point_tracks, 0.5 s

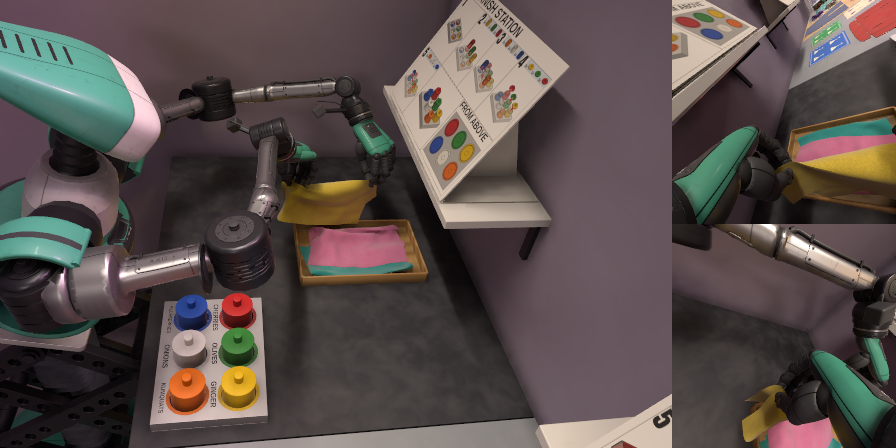R -106 -101 1288, -7 73 68, 48 -58 66, 0, tips 16 43 122, 21 58 125, 4 57 124, -12 54 122, -28 55 109. L 83 -106 1318, 0 83 56, -63 -43 65, 0, tips 16 -42 122, 22 -57 126, 5 -57 124, -13 -51 122, -28 -53 109. Base. Camera 1694, 10 -77 -64
0: (289.9, 136.9, 1.206)
1: (287.1, 182.1, 1.281)
2: (291.7, 177.6, 1.294)
3: (0.016, 0.043, 0.122)
4: (0.021, 0.058, 0.125)
5: (0.004, 0.057, 0.124)
6: (-0.012, 0.054, 0.122)
7: (-0.028, 0.055, 0.109)
10: (371.2, 132.5, 1.251)
11: (366.8, 177.2, 1.324)
12: (372.3, 180.4, 1.312)
13: (0.016, -0.042, 0.122)
14: (0.022, -0.057, 0.126)
15: (0.005, -0.057, 0.124)
16: (-0.013, -0.051, 0.122)
17: (-0.028, -0.053, 0.109)
base: (0.000, 0.000, 0.000)

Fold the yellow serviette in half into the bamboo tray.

0: (290.5, 137.3, 1.207)
1: (287.6, 182.5, 1.282)
2: (292.2, 177.9, 1.295)
3: (0.017, 0.055, 0.116)
4: (0.020, 0.047, 0.121)
5: (0.004, 0.053, 0.123)
6: (-0.012, 0.053, 0.121)
7: (-0.028, 0.056, 0.109)
10: (371.7, 133.0, 1.252)
11: (367.2, 177.6, 1.326)
12: (372.8, 180.8, 1.313)
13: (0.017, -0.055, 0.116)
14: (0.020, -0.044, 0.121)
15: (0.005, -0.053, 0.122)
